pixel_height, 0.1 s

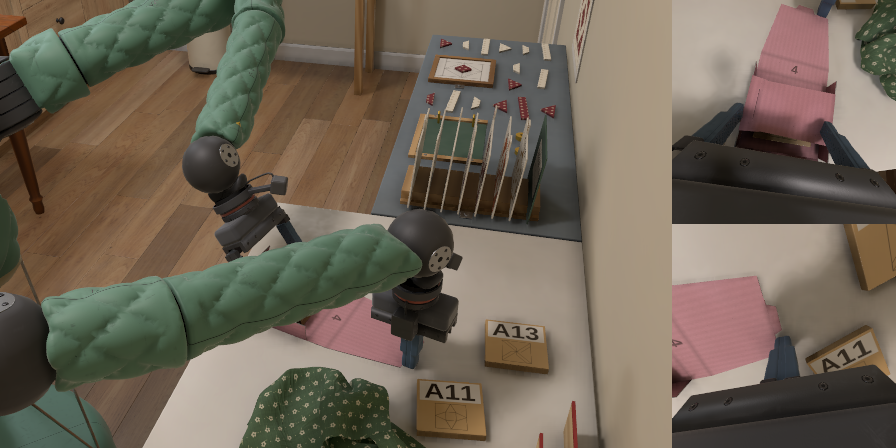R 108 753 722, 1 100 -1, 88 -1 -47, 0. L -87 720 873, 51 81 -28, -47 -2 -88, 108. Camera 765, 0 58 82, 100 0 0

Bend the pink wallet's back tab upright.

R408356012500500501500 L282276040500500501500
